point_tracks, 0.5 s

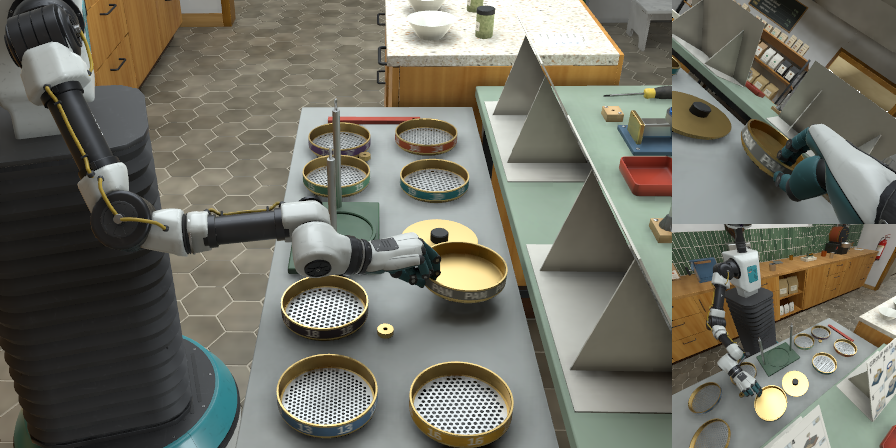R 155 94 1357, 56 62 55, 79 -60 -14, 2, tips 15 37 124, 24 53 125, 7 55 125, -10 43 56, -22 42 51. Base. Camera 878, -2 -84 -54
0: (387.7, 234.9, 1.291)
1: (418.7, 280.1, 1.359)
2: (428.6, 272.8, 1.356)
3: (0.015, 0.037, 0.124)
4: (0.024, 0.053, 0.125)
5: (0.007, 0.055, 0.125)
6: (-0.010, 0.043, 0.056)
7: (-0.022, 0.042, 0.051)
base: (0.000, 0.000, 0.000)

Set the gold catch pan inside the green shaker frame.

0: (380.0, 162.5, 1.229)
1: (413.9, 214.3, 1.294)
2: (423.8, 207.4, 1.290)
3: (0.017, 0.055, 0.117)
4: (0.022, 0.046, 0.122)
5: (0.005, 0.045, 0.120)
6: (-0.010, 0.044, 0.055)
7: (-0.021, 0.041, 0.052)
